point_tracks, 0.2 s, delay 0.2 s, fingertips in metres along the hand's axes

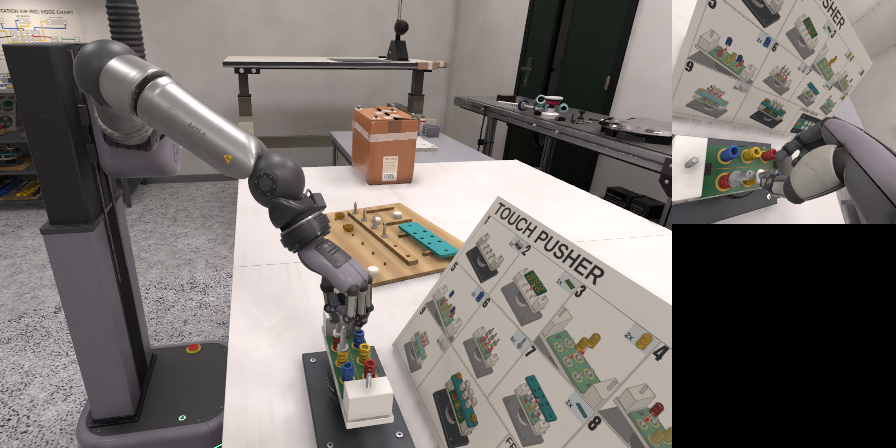R 13 126 569, -1 92 40, 84 22 -49, 10, tips 12 23 105, 13 55 105, 6 36 62, -8 34 55. Base. Camera 1220, 2 -92 -39
0: (346.9, 236.2, 0.521)
1: (335.0, 314.9, 0.576)
2: (354.6, 322.5, 0.561)
3 thumb: (0.012, 0.023, 0.105)
4 index: (0.013, 0.055, 0.105)
5 middle: (0.006, 0.036, 0.062)
6 ring: (-0.008, 0.034, 0.055)
base: (0.000, 0.000, 0.000)

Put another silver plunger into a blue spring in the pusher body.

0: (359.8, 198.2, 0.600)
1: (348.2, 270.7, 0.655)
2: (365.9, 276.3, 0.641)
4 index: (0.012, 0.055, 0.105)
